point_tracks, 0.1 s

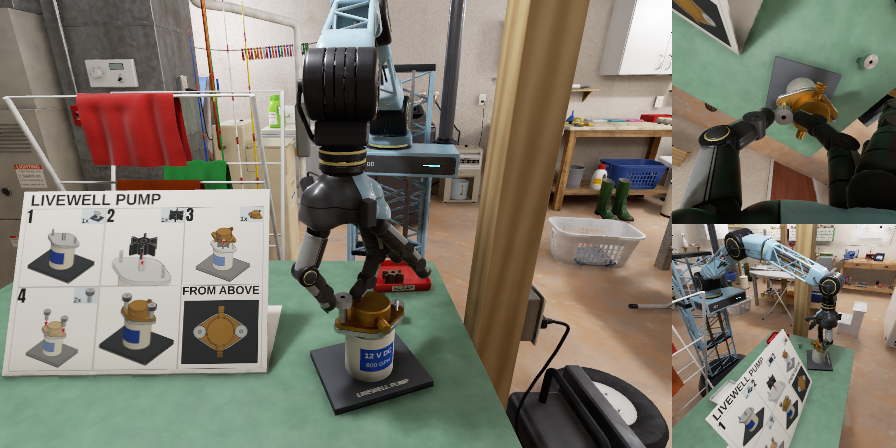R 10 97 530, 1 94 35, 86 -19 48, 24, tips 0 -25 176, 30 124 158, 0 22 178, -30 124 157. Base. Camera 1316, -1 -93 -36
0: (341.8, 211.2, 0.488)
1: (328.9, 294.9, 0.520)
2: (354.8, 286.4, 0.541)
3: (0.000, -0.025, 0.176)
4: (0.030, 0.124, 0.158)
5: (0.000, 0.022, 0.178)
6: (-0.030, 0.124, 0.157)
base: (0.000, 0.000, 0.000)

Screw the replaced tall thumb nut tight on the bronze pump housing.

0: (342.0, 211.5, 0.488)
1: (333.1, 291.5, 0.529)
2: (351.2, 290.0, 0.532)
3: (0.000, -0.017, 0.173)
4: (0.030, 0.116, 0.164)
5: (0.000, 0.011, 0.174)
6: (-0.030, 0.117, 0.163)
